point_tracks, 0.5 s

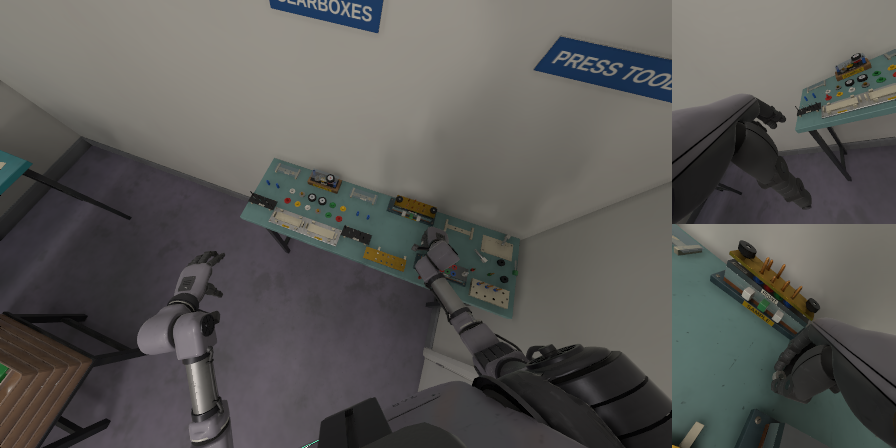R 364 75 944, 0 36 93, 36 -87 34, 10, tips 15 31 125, 21 57 125, 5 57 125, -12 41 57, -27 39 53. L -354 154 692, 1 14 99, 10 98 -14, 96, tips 15 12 123, 26 -105 124, 5 -106 125, -16 -106 122, -40 -102 103. Base. Camera 932, 0 -36 -93
0: (435.2, 231.6, 0.833)
1: (422.4, 244.4, 0.939)
2: (424.1, 237.9, 0.950)
3: (0.015, 0.031, 0.125)
4: (0.021, 0.057, 0.125)
5: (0.005, 0.057, 0.125)
6: (-0.012, 0.041, 0.057)
7: (-0.027, 0.039, 0.053)
10: (193.2, 277.6, 0.574)
11: (218.5, 293.5, 0.684)
12: (217.5, 254.6, 0.701)
13: (0.015, 0.012, 0.123)
14: (0.026, -0.105, 0.124)
15: (0.005, -0.106, 0.125)
16: (-0.016, -0.106, 0.122)
17: (-0.040, -0.102, 0.103)
base: (0.000, 0.000, 0.000)

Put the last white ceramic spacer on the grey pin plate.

0: (443.8, 235.4, 0.754)
1: (429.7, 247.8, 0.862)
2: (429.7, 242.8, 0.870)
3: (0.016, 0.045, 0.121)
4: (0.021, 0.051, 0.123)
5: (0.005, 0.051, 0.122)
6: (-0.012, 0.043, 0.055)
7: (-0.027, 0.040, 0.051)
10: (193.4, 277.6, 0.574)
11: (218.7, 293.5, 0.685)
12: (217.6, 254.5, 0.701)
